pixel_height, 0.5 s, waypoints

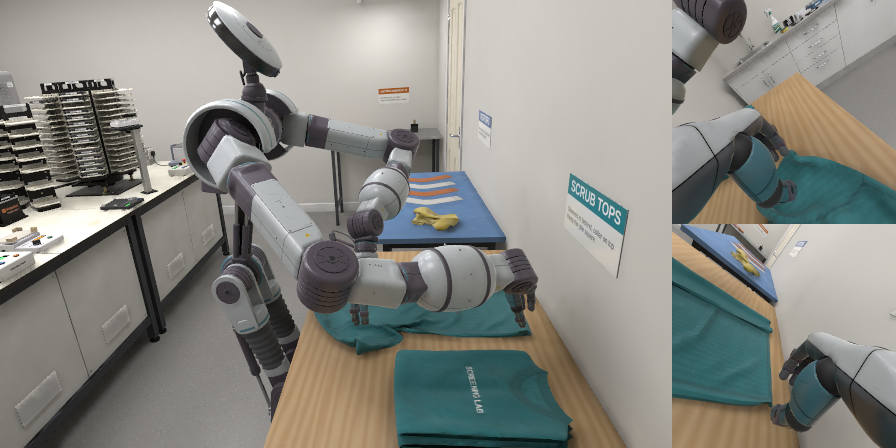R 465 678 1046, 24 97 9, 46 -19 87, 45, tips 21 25 154, 30 90 155, 6 91 154. L 21 669 1082, -1 100 -1, 9 1 100, 44, tips 21 -26 153, 30 -90 155, 6 -91 154. Base. Camera 763, -2 35 94, 100 7 0

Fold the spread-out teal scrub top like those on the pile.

R527318065499503500500t500500500i500500500m500500500 L352329074500503500501t500501500i500500500m500500500 B500500500
